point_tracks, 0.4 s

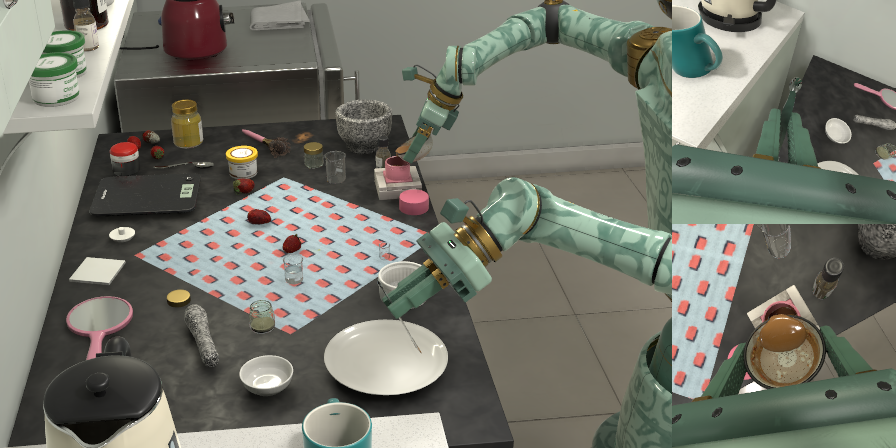R 162 -161 2120, -41 73 55, 23 -50 84, 81. L 80 107 1357, -80 60 1, -33 -45 83, 11. Base. Camera 1016, -3 -87 -49
0: (439.9, 100.0, 2.054)
1: (408.7, 156.4, 2.078)
2: (416.8, 135.3, 2.162)
10: (467.0, 249.0, 1.356)
11: (390.7, 297.0, 1.370)
12: (399.3, 308.9, 1.345)
base: (0.000, 0.000, 0.000)

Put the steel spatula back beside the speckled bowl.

0: (445.1, 103.3, 2.055)
1: (409.3, 155.4, 2.083)
2: (416.7, 136.4, 2.158)
10: (467.1, 249.1, 1.356)
11: (391.3, 297.9, 1.368)
12: (398.8, 308.3, 1.346)
